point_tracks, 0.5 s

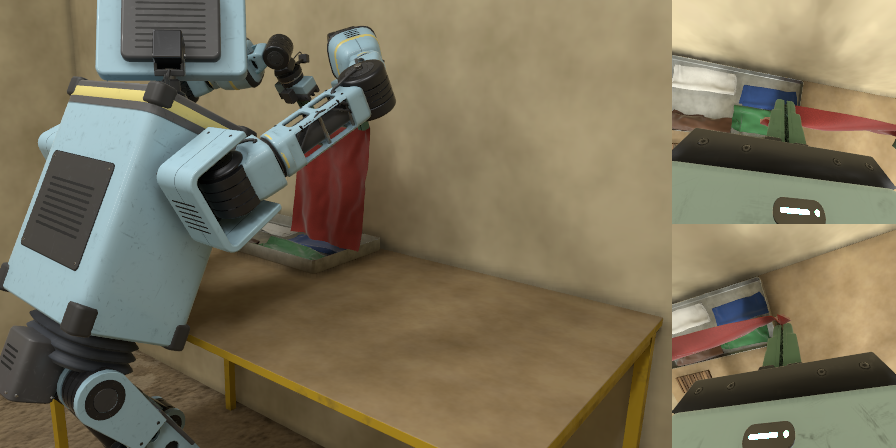R 69 -252 1607, 23 85 48, 73 18 -66, 2. L -67 -296 1748, 39 69 61, 73 17 -66, 2. Base. Camera 1366, 1 -97 -26
0: (351.7, 78.5, 1.550)
1: (358.9, 123.4, 1.615)
2: (365.3, 124.0, 1.600)
10: (292.0, 79.5, 1.675)
11: (313.5, 115.9, 1.741)
12: (307.8, 115.4, 1.755)
base: (0.000, 0.000, 0.000)

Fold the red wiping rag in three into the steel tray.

0: (351.7, 78.4, 1.550)
1: (359.2, 123.4, 1.614)
2: (365.1, 124.0, 1.600)
10: (292.0, 79.5, 1.675)
11: (313.1, 115.8, 1.742)
12: (308.0, 115.4, 1.755)
base: (-0.005, 0.085, 0.009)
